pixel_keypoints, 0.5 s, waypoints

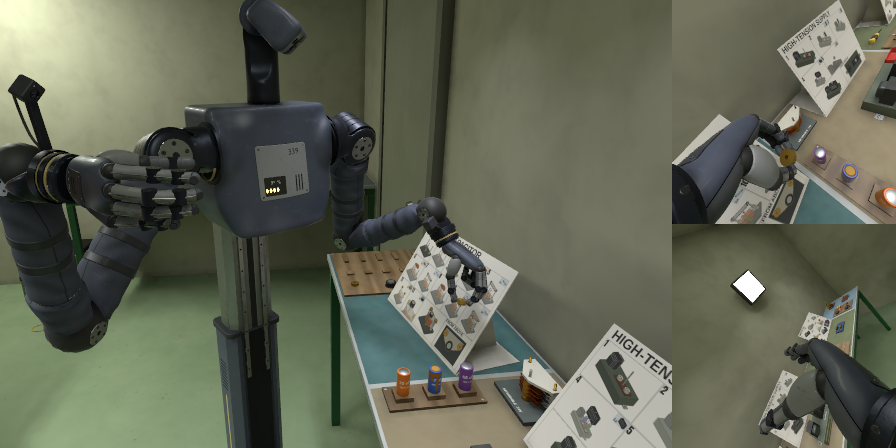R -175 -60 527, 94 -7 32, 33 31 -89, 96, tips 15 -12 123, 21 106 124, 4 106 125, -13 107 122, -28 104 102. L 301 177 1068, -12 99 6, -91 -14 38, 20, tips 15 -28 125, 24 -64 125, 6 -63 125, -10 -43 56, -22 -42 51. Base. Camera 711, 0 -95 -32

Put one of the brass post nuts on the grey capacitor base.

R235429499348410499352441499 L671550417657628422668629438t501485496i499505499m500507497r500501500l501501500 B500500500
